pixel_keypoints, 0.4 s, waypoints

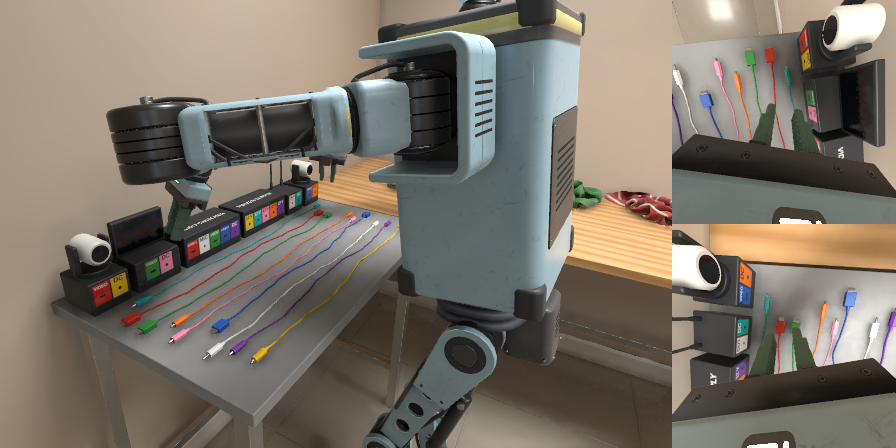R -29 -152 1322, -6 71 70, 98 18 -11, 24. L -339 15 851, -36 91 21, -62 -40 68, 24. Base. Camera 1320, 4 -92 -39

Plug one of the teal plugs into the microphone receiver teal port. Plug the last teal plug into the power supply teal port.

R493408547489445554500452546 L345492493317565468332579484 B500500500
